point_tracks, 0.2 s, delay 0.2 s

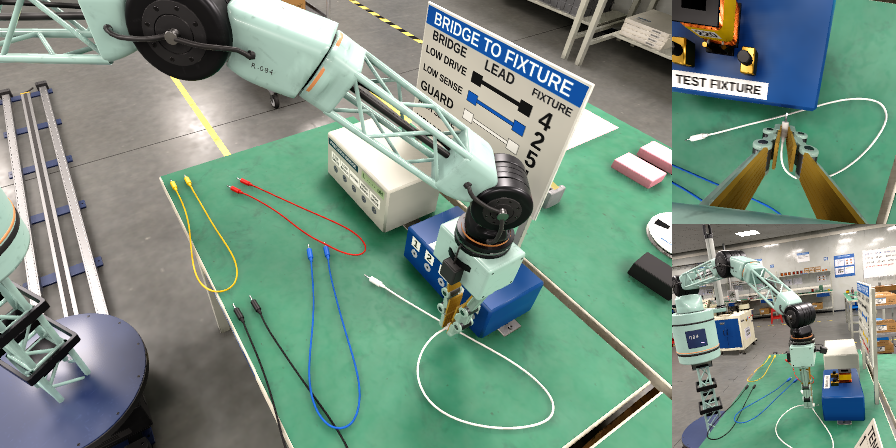R 231 192 912, -2 71 71, 50 62 -60, 11. Base. Camera 841, 1 -71 -71
0: (465.0, 282.7, 0.827)
1: (446.5, 314.1, 0.922)
2: (456.9, 325.9, 0.903)
base: (0.000, 0.000, 0.000)

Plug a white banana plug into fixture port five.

0: (465.3, 282.4, 0.829)
1: (449.4, 315.8, 0.920)
2: (456.2, 323.4, 0.907)
